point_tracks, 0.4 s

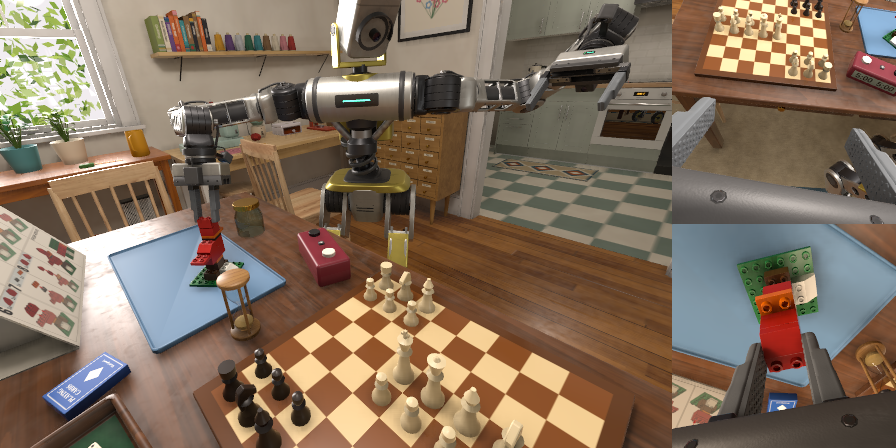R -296 -16 705, 2 98 20, 99 0 -12, 30. L 442 -234 595, -59 79 -16, -58 -28 76, 110. Base. Camera 428, -6 -90 -43
0: (200.1, 162.5, 0.681)
1: (195.6, 216.0, 0.708)
2: (216.3, 215.9, 0.702)
10: (591.8, 57.8, 0.614)
11: (528.0, 102.5, 0.644)
12: (605.9, 101.0, 0.545)
base: (0.000, 0.000, 0.000)

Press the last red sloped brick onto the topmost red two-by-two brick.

0: (201.3, 170.3, 0.687)
1: (203.3, 222.9, 0.713)
2: (211.4, 222.9, 0.710)
10: (591.8, 57.8, 0.613)
11: (527.9, 102.6, 0.644)
12: (605.9, 101.1, 0.545)
